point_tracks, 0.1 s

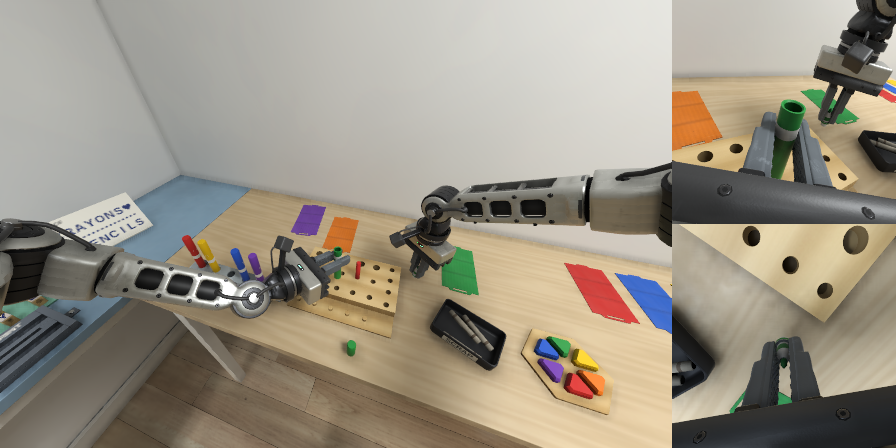R 210 120 579, 0 76 65, -48 -57 67, 11. L 11 76 510, 78 -27 56, 61 50 -61, 17. Base. Head 5 40. Camera 515, 0 -76 -65
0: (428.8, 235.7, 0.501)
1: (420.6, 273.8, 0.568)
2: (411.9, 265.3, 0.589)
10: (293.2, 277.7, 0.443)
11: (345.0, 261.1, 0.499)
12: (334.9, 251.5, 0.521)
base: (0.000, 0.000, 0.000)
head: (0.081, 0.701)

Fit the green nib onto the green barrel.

0: (425.5, 222.3, 0.473)
1: (415.7, 262.5, 0.544)
2: (409.8, 257.0, 0.557)
10: (293.1, 277.8, 0.443)
11: (342.6, 258.8, 0.504)
12: (337.1, 253.6, 0.516)
